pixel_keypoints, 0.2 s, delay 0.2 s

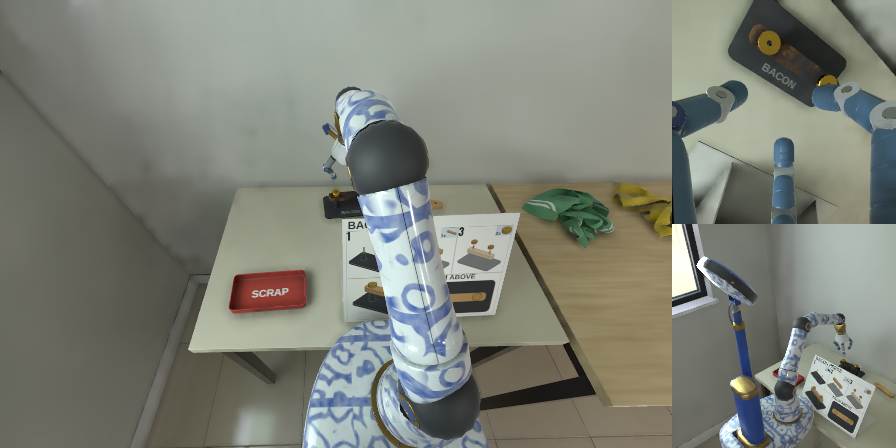R 33 -155 807, 0 42 91, 98 -18 9, 53, tips 0 -39 147, 28 16 146, -28 16 146. Base. Head -1 52. Camera 1595, 0 -62 -79

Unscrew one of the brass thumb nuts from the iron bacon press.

R501391585489437560513430567t500503500i502501501m498501501 E499500
